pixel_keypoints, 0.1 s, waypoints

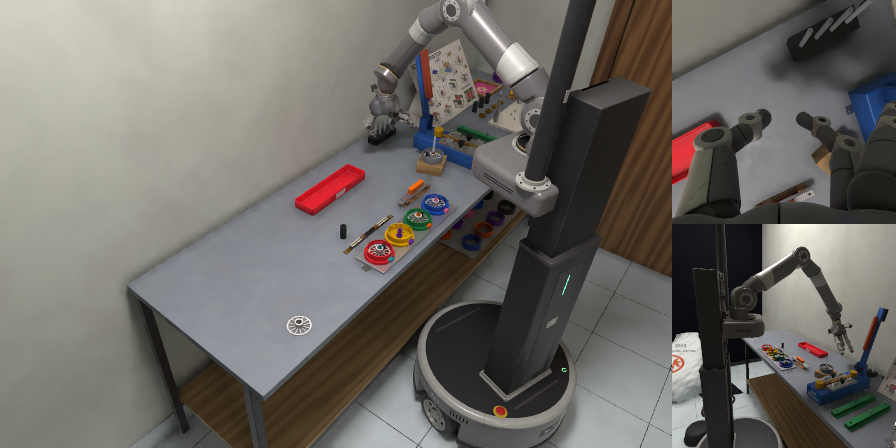R 176 -366 2083, -3 58 81, 93 -27 23, 34, tips 0 -30 176, 30 125 157, 0 27 178, -30 124 156. Base. Camera 1949, 0 -78 -62

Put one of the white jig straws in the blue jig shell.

R543315522533350524549346521t500500499i500500500m500500500r500500500 B501500500
